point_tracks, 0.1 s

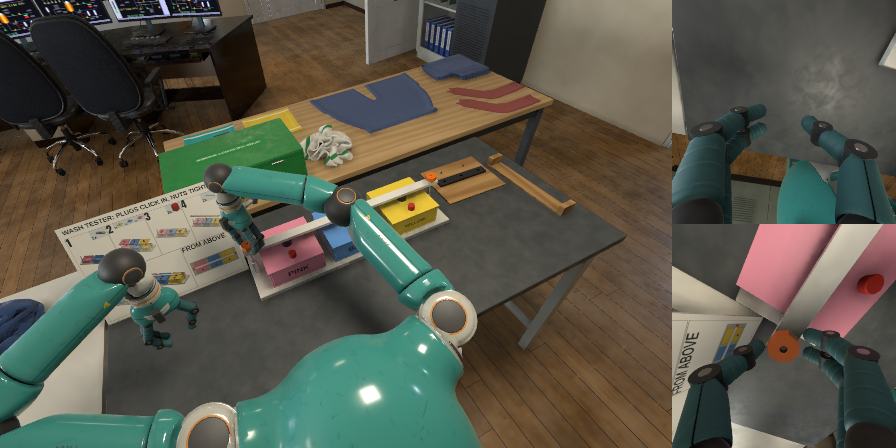R -251 57 963, 9 70 71, 85 31 -42, 42, tips 0 -31 146, 12 29 147, -12 29 147. L -356 242 768, 9 70 71, 81 -47 35, 38, tips 0 28 146, 12 -27 147, -12 -27 147. Base. Camera 850, -9 -70 -71
0: (233.6, 212.6, 0.878)
1: (238.3, 239.5, 0.976)
2: (254.7, 246.9, 0.950)
3: (0.000, -0.031, 0.146)
4: (0.012, 0.029, 0.147)
5: (-0.012, 0.029, 0.147)
10: (152.3, 301.8, 0.683)
11: (189.8, 322.8, 0.779)
12: (164.7, 337.6, 0.758)
13: (0.000, 0.028, 0.146)
14: (0.012, -0.027, 0.147)
15: (-0.012, -0.027, 0.147)
base: (0.000, 0.000, 0.000)

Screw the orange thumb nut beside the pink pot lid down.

0: (233.5, 212.7, 0.878)
1: (238.1, 239.8, 0.976)
2: (255.0, 246.8, 0.951)
5: (-0.012, 0.028, 0.147)
10: (152.4, 301.6, 0.683)
11: (189.9, 322.6, 0.779)
12: (164.7, 337.5, 0.758)
